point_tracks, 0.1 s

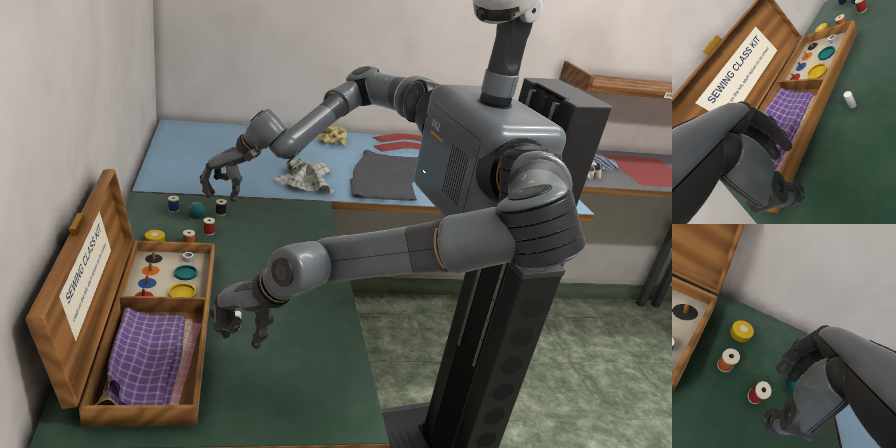R -293 -78 1508, -12 87 47, -96 -21 16, 45, tips 17 16 123, 26 77 125, 6 78 125, -13 40 67. L -163 193 1035, -12 87 48, 87 33 -37, 40, tips 17 -19 124, 26 -75 125, 6 -75 125, -13 -40 67. Camera 1625, 12 -87 -48
0: (221.6, 148.7, 1.452)
1: (232.2, 195.1, 1.503)
2: (208.7, 189.9, 1.514)
3: (0.017, 0.016, 0.123)
4: (0.026, 0.077, 0.125)
5: (0.006, 0.078, 0.125)
6: (-0.013, 0.040, 0.067)
10: (245.4, 276.5, 0.977)
11: (255.8, 339.6, 1.023)
12: (228.3, 325.9, 1.046)
13: (0.017, -0.019, 0.124)
14: (0.026, -0.075, 0.125)
15: (0.006, -0.075, 0.125)
16: (-0.013, -0.040, 0.067)

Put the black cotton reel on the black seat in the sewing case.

0: (223.1, 145.8, 1.484)
1: (233.5, 191.3, 1.536)
2: (210.8, 185.8, 1.548)
4: (0.026, 0.078, 0.125)
5: (0.006, 0.078, 0.124)
10: (248.0, 275.8, 0.979)
11: (258.1, 339.5, 1.024)
12: (231.5, 325.2, 1.049)
13: (0.017, -0.018, 0.124)
16: (-0.013, -0.041, 0.067)
